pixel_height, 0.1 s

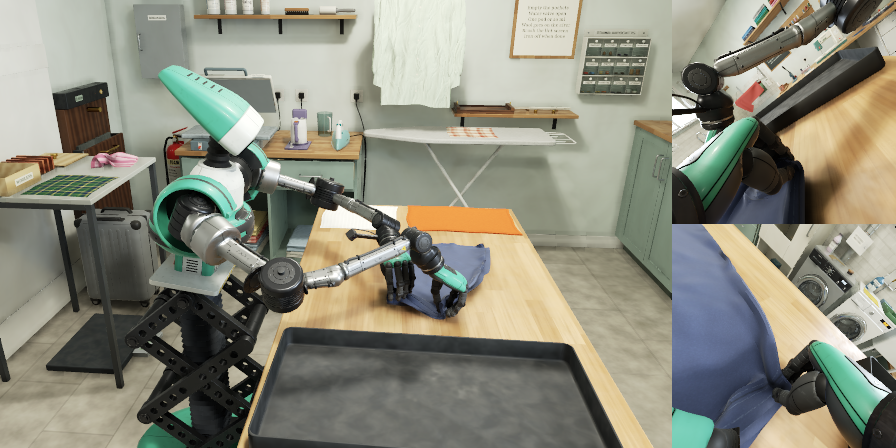R 277 710 1234, -6 100 4, 99 5 12, 2, tips 15 32 124, 19 50 125, 4 49 125, -12 47 121, -28 50 110. L 145 692 1262, 6 88 -46, -9 47 88, 3, tips 12 -30 124, 21 -47 125, 2 -48 126, -12 -48 121, -28 -49 109. Base. Camera 879, 0 37 93, 100 0 0

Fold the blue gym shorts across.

R446300185500497500498t504533485i500481492m501492496r500500500l500500500 L392289200500500500497t506467486i498517491m503509495r500501500l500500500
